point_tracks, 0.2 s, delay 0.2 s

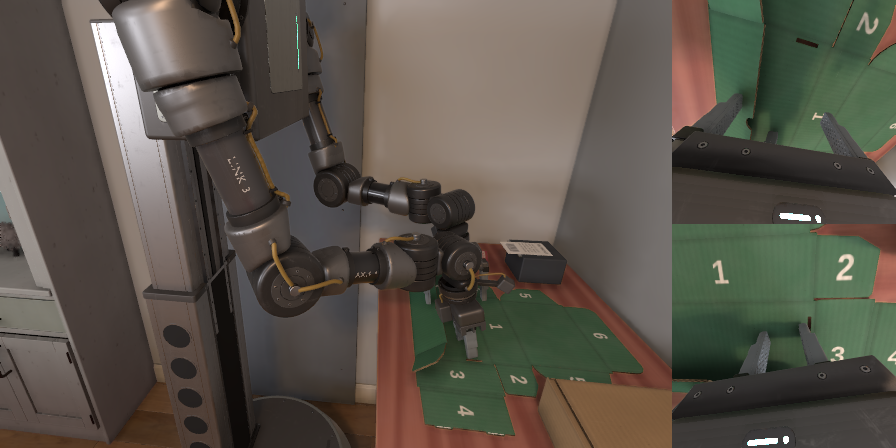R 265 241 715, 26 89 39, 7 38 -92, 42. L 272 164 802, 15 94 31, 98 -10 -17, 110. Base. Camera 513, 0 -92 -38
0: (458.2, 293.9, 0.669)
1: (459.4, 331.5, 0.744)
2: (471.8, 352.6, 0.687)
10: (451.7, 246.6, 0.765)
11: (484.3, 293.1, 0.791)
12: (425.1, 296.8, 0.813)
base: (0.000, 0.000, 0.000)

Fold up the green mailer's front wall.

0: (457.3, 301.6, 0.676)
1: (457.5, 338.3, 0.751)
2: (470.0, 359.7, 0.694)
10: (434.8, 223.2, 0.756)
11: (473.5, 268.8, 0.775)
12: (414.0, 277.9, 0.801)
